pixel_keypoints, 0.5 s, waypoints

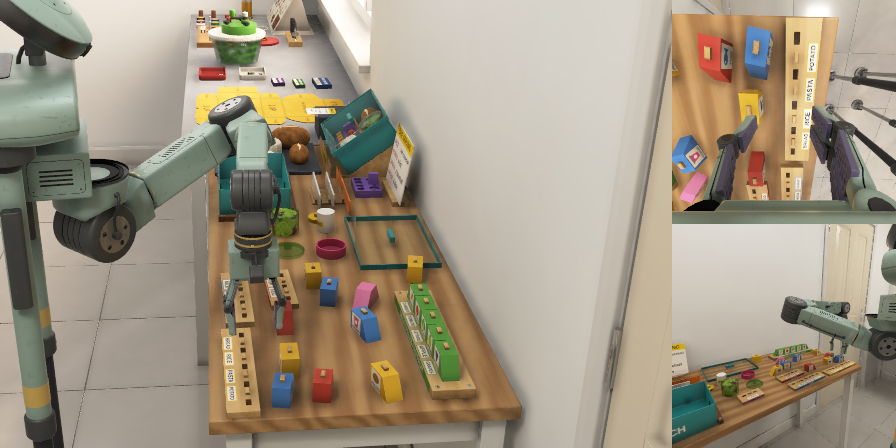R -141 169 1653, -1 92 40, -99 5 -13, 68. Base. Camera 926, 3 -92 -40

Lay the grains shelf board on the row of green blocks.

R401566505428656505378659505 B500500500
